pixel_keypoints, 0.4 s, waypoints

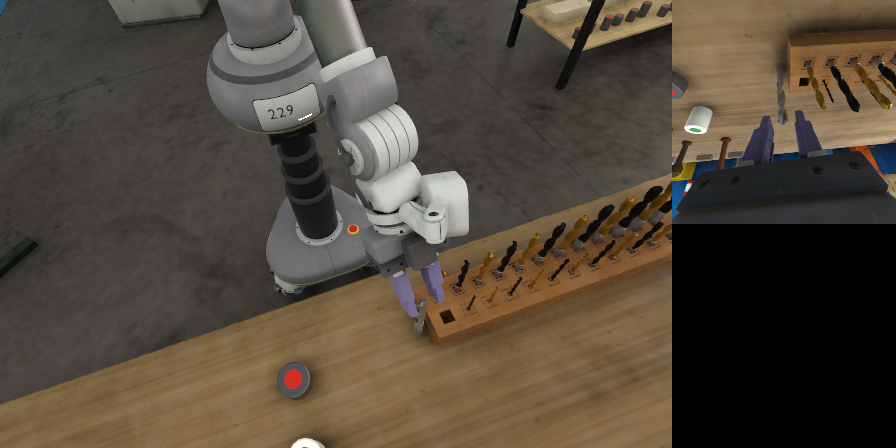R 117 100 485, 32 84 43, 89 -42 16, 32. Camera 603, -12 -56 -82

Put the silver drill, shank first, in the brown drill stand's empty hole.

R568527533572645530603619529
